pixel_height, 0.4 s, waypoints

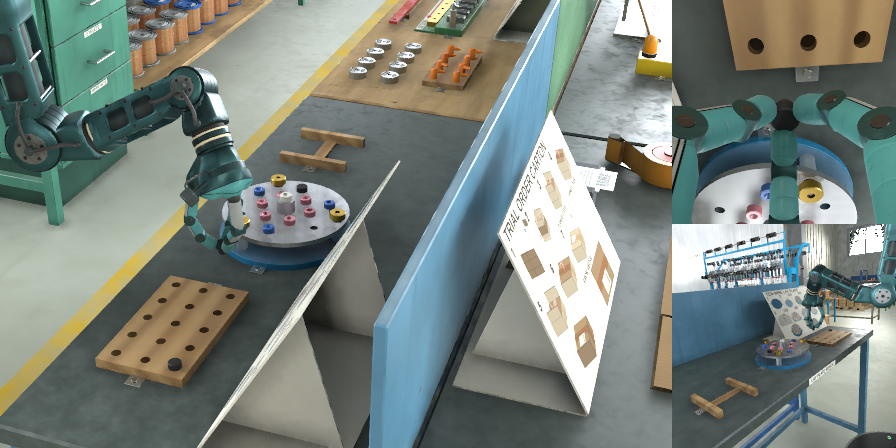R -168 840 1387, 0 100 -1, -60 0 80, 14, tips 0 -15 152, 14 8 152, -14 8 152. Base. Camera 940, 1 50 86, 100 -1 0

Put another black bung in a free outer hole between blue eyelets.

R297208101500488500486t500511495i484491491m516491491 B500500500
